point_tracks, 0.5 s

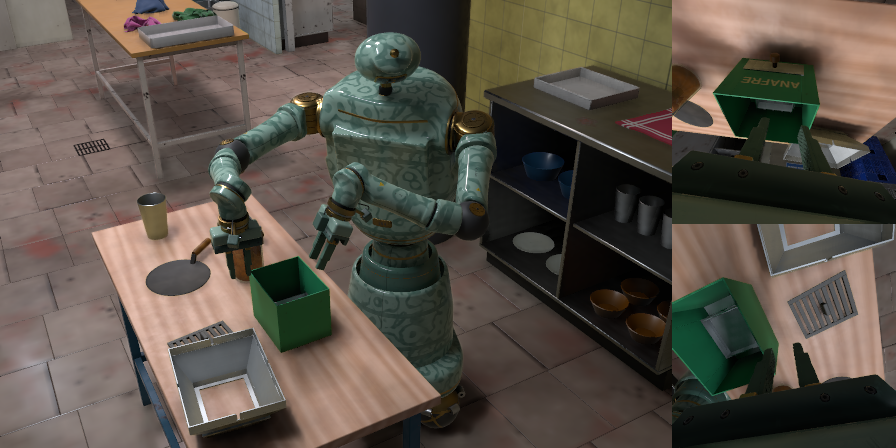R -227 112 1702, 4 87 49, -95 19 -27, 26. L -43 84 1712, -39 86 31, 34 45 -83, 41. Base. Camera 1111, -4 -87 -49
0: (233.9, 226.5, 1.643)
1: (248.8, 268.4, 1.708)
2: (229.7, 272.4, 1.696)
10: (336.7, 214.6, 1.675)
11: (320.9, 264.7, 1.687)
12: (312.8, 252.1, 1.738)
base: (0.000, 0.000, 0.000)

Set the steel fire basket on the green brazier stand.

0: (234.0, 226.5, 1.643)
1: (248.9, 268.4, 1.708)
2: (229.7, 272.4, 1.696)
10: (336.8, 214.6, 1.675)
11: (321.0, 264.7, 1.687)
12: (312.9, 252.1, 1.738)
base: (0.044, 0.049, -0.104)
